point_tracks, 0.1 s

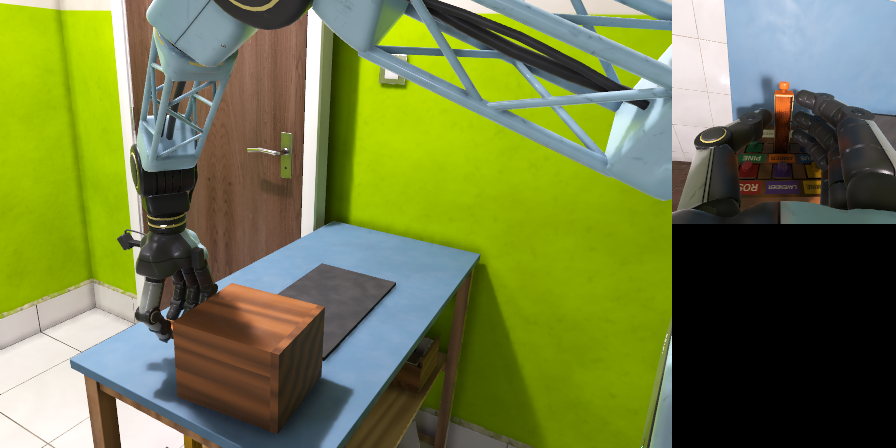R -281 171 850, -4 93 35, 40 -31 86, 28, tips 0 -28 175, 30 23 178, 0 24 178, -30 24 178. Camera 1315, 5 -94 -32
0: (169.7, 258.5, 0.808)
1: (165.5, 327.3, 0.829)
2: (184.3, 313.9, 0.871)
3: (0.000, -0.028, 0.175)
4: (0.030, 0.023, 0.178)
5: (0.000, 0.024, 0.178)
6: (-0.030, 0.024, 0.178)

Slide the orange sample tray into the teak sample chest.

0: (168.0, 258.1, 0.809)
1: (163.3, 327.2, 0.830)
2: (183.3, 313.0, 0.874)
4: (0.030, 0.026, 0.178)
5: (0.000, 0.026, 0.178)
6: (-0.030, 0.026, 0.178)
